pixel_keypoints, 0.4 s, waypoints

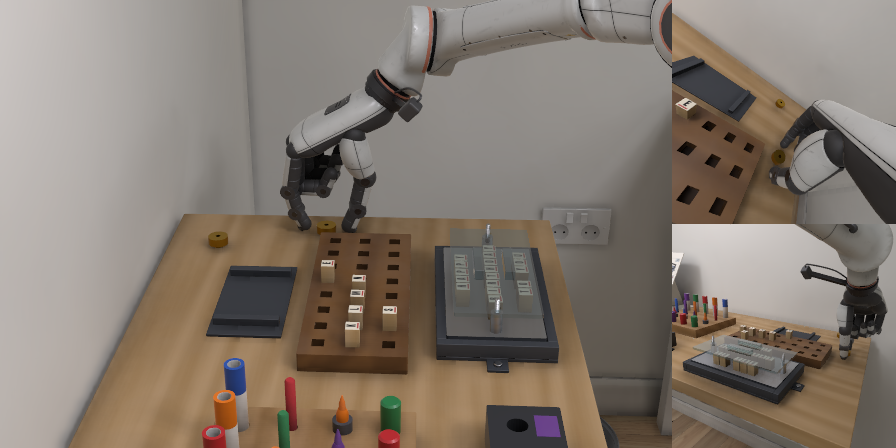R -13 -7 1410, 0 89 45, -99 -6 12, 24, tips 21 35 177, 22 98 178, 9 62 105, -14 58 94, -30 55 84. Base. Camera 642, -2 -90 -44

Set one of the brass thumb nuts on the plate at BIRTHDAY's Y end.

R489374500502493500477490500t500507500i500494500m500500500r500500500l500500500 B499500500
